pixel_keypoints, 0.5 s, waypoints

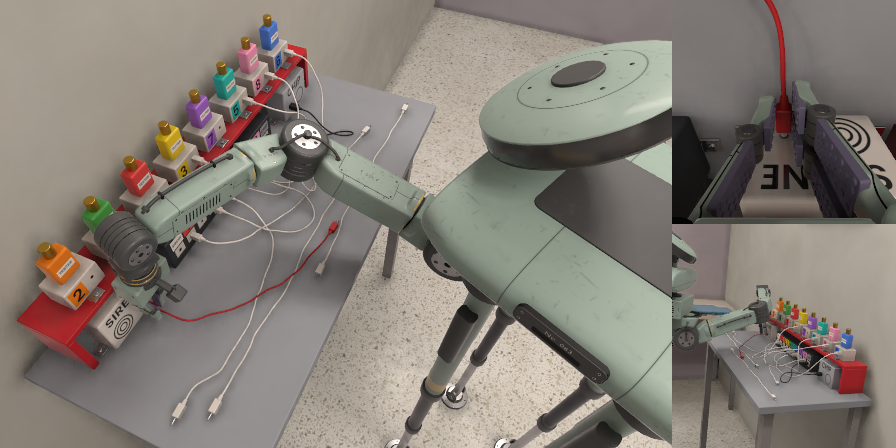R -356 158 936, -14 54 83, -40 73 -55, 13. Base. Camera 894, 0 -60 -80

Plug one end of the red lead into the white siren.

R301575503316610499310623507 B500500500
